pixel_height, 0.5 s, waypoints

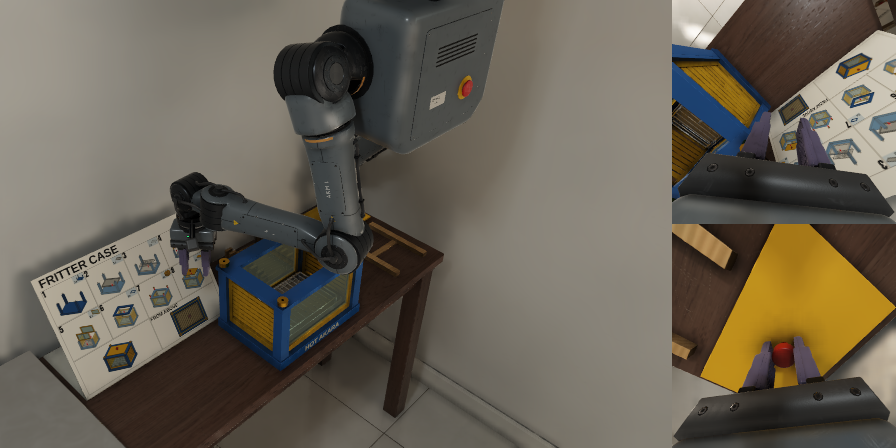R 65 1165 1736, 0 100 0, -100 0 -7, 29. L -255 947 1160, 0 100 0, -100 0 1, 38. Base. Camera 1195, 4 57 82, 100 -7 0

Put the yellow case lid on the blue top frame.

R330195109500500500492 B500500500
